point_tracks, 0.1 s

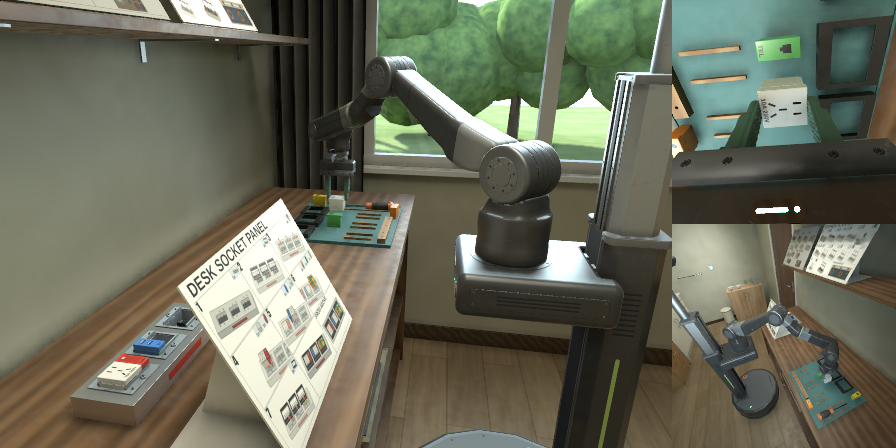R 5 -93 1669, 0 95 32, -98 -7 20, 49. Base. Camera 541, 0 -95 -32
0: (336.7, 159.4, 1.631)
1: (346.6, 195.6, 1.662)
2: (326.4, 194.4, 1.676)
base: (0.000, 0.000, 0.000)

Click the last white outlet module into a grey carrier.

0: (330.8, 153.3, 1.578)
1: (339.8, 190.7, 1.610)
2: (322.0, 189.7, 1.622)
